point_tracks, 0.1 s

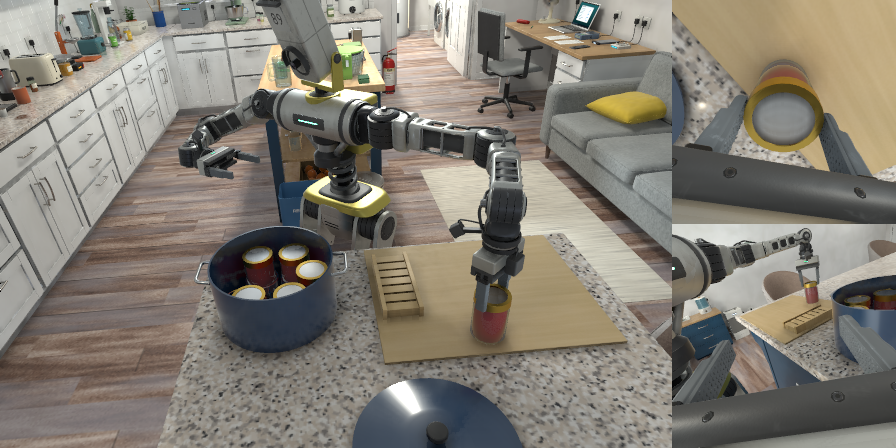R -261 -160 1303, 86 22 -46, -51 48 -72, 104. L 315 143 939, 6 85 53, 72 -40 56, 71. Base. Camera 1664, -7 -85 -53
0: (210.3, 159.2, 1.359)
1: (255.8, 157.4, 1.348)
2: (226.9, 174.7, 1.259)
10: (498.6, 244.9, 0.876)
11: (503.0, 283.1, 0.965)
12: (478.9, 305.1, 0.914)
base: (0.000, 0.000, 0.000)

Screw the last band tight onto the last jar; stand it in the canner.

0: (210.3, 159.3, 1.358)
1: (255.9, 157.6, 1.347)
2: (227.0, 175.0, 1.258)
10: (498.4, 247.0, 0.877)
11: (509.0, 291.5, 0.948)
12: (473.1, 300.4, 0.932)
